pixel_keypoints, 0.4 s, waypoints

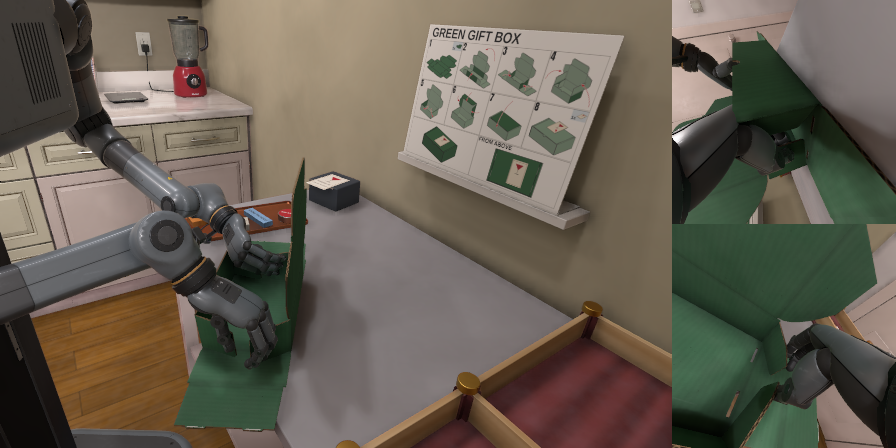R -147 197 671, -4 89 45, 98 11 -14, 33, tips 16 22 123, 26 73 125, 6 69 124, -14 66 121. L -134 92 904, 85 44 29, -7 -45 89, 0, tips 18 -39 122, 24 -52 125, 6 -52 124, -13 -51 121. Base. Camera 529, 4 -89 -45

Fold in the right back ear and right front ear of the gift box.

R405581522392668520426675521t500495501i500503500m500504501r500505501 L387532505438562504438569504t504476489i499515493m500507497r500506497 B500500500
